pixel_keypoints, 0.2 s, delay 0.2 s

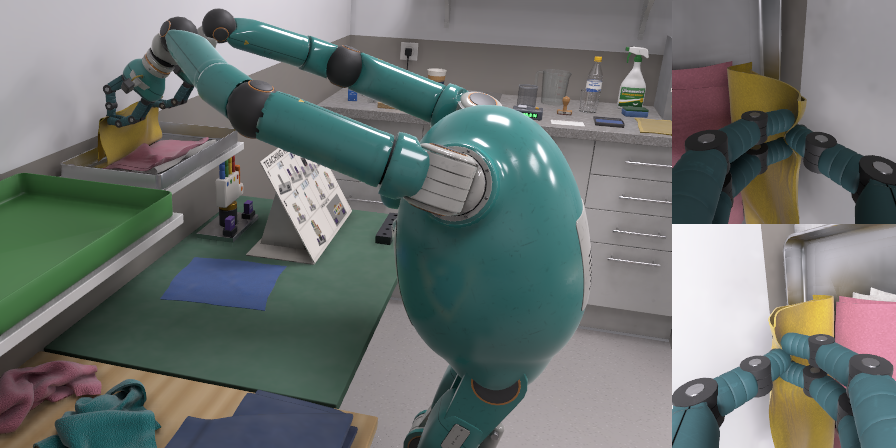R -406 -284 1633, -67 60 44, 69 73 5, 0, tips 0 -4 141, 12 6 145, -12 3 146. L -455 -219 1472, -66 60 44, -69 -72 -5, 0, tips 0 10 142, 12 -1 144, -12 0 144. Base. Camera 776, 3 -93 -36

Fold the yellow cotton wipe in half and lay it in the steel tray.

R357269503327324503334333502t500518490i500484491m500480489 L316290502285352502292362502t500481490i500517491m500515491 B500500500
